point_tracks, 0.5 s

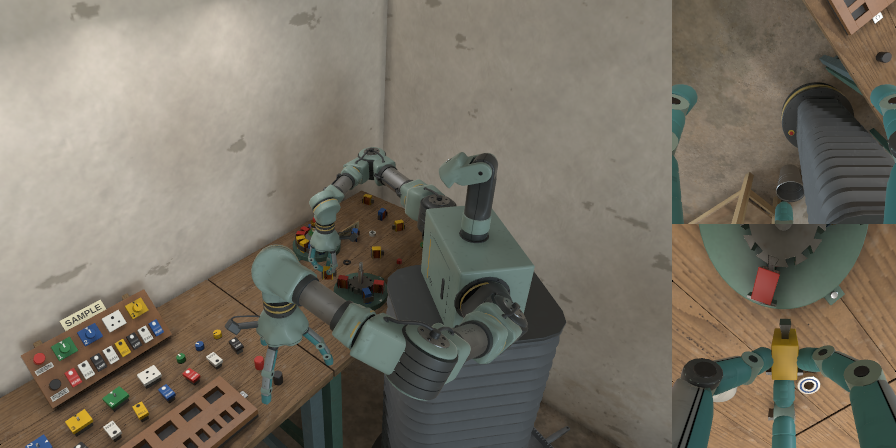R -33 141 1671, 0 84 55, -43 50 -76, 18, tips 0 -18 147, 15 10 147, -13 7 145. L -96 274 1004, 2 83 55, -61 -43 67, 142, tips 0 82 147, 71 -41 147, -71 -41 147. Base. Camera 1159, -2 -84 -55
0: (324.4, 236.1, 1.605)
1: (327.5, 263.2, 1.685)
2: (322.4, 269.8, 1.657)
3: (0.000, -0.018, 0.147)
4: (0.015, 0.010, 0.147)
5: (-0.013, 0.007, 0.145)
10: (280.8, 318.4, 0.938)
11: (264.2, 339.3, 1.058)
12: (309.7, 389.9, 0.950)
13: (0.000, 0.082, 0.147)
14: (0.071, -0.041, 0.147)
15: (-0.071, -0.041, 0.147)
base: (0.000, 0.000, 0.000)

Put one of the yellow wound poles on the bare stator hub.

0: (340.5, 240.5, 1.603)
1: (341.7, 268.5, 1.678)
2: (340.1, 272.9, 1.659)
3: (0.000, -0.005, 0.141)
4: (0.002, -0.003, 0.138)
5: (-0.003, 0.002, 0.140)
10: (280.7, 318.4, 0.938)
11: (264.2, 339.3, 1.058)
12: (309.7, 390.0, 0.950)
